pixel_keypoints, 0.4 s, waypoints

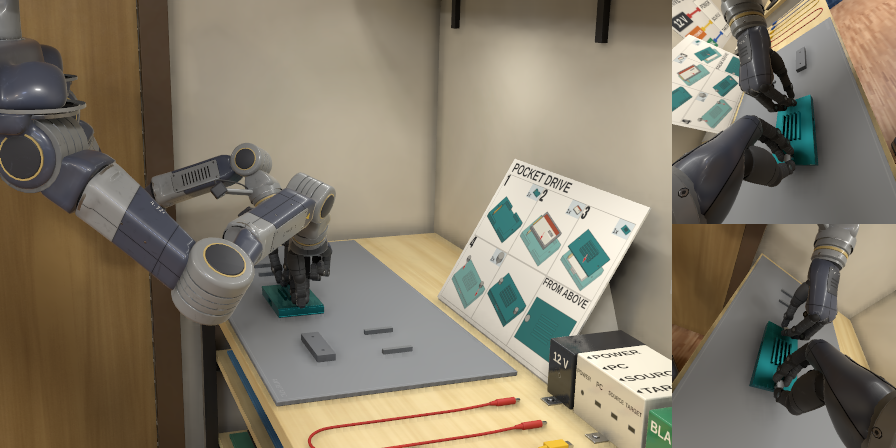R -64 132 1657, -1 97 24, -4 -24 97, 5, tips 13 33 124, 24 52 125, 6 54 124, -10 40 59, -21 40 54. L -99 103 1769, -1 97 25, -68 -18 71, 5, tips 16 -37 124, 24 -58 126, 6 -56 125, -10 -41 57, -21 -41 52. Base. Camera 575, 0 -97 -25

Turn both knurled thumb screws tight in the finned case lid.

R463512499460610503468607497t505511497i498494498m500496498r499502497l500501498 L448489500448577500448582500t499487496i499506498m500505498r500498499l500499499 B500500500
